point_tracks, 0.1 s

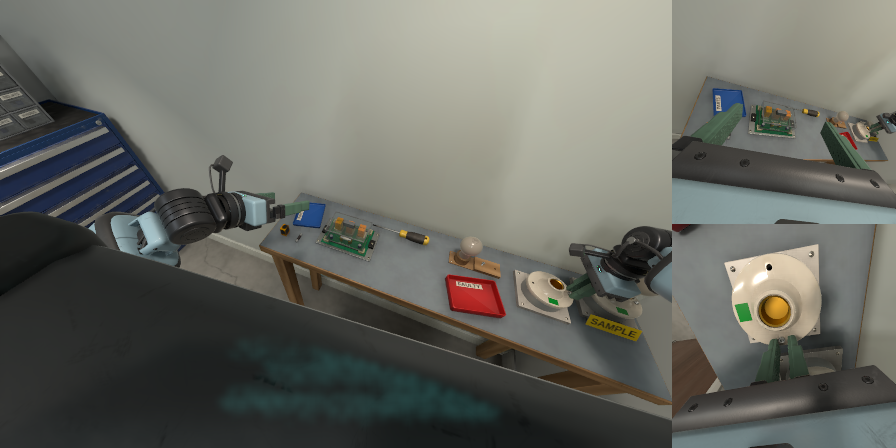R 644 183 603, -1 66 75, 32 -71 63, 13. L -117 -54 526, 61 -20 77, 79 23 -57, 110. Base. Camera 641, 0 -66 -75
0: (616.2, 267.9, 0.514)
1: (576.3, 296.4, 0.593)
2: (572.0, 285.5, 0.614)
10: (236.6, 207.7, 0.434)
11: (304.7, 205.2, 0.489)
12: (267.8, 195.6, 0.563)
base: (0.000, 0.000, 0.000)

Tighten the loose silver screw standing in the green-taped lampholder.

0: (613.9, 267.1, 0.518)
1: (578.0, 295.8, 0.596)
2: (567.6, 284.6, 0.618)
10: (236.6, 207.7, 0.434)
11: (304.8, 205.2, 0.489)
12: (267.8, 195.5, 0.562)
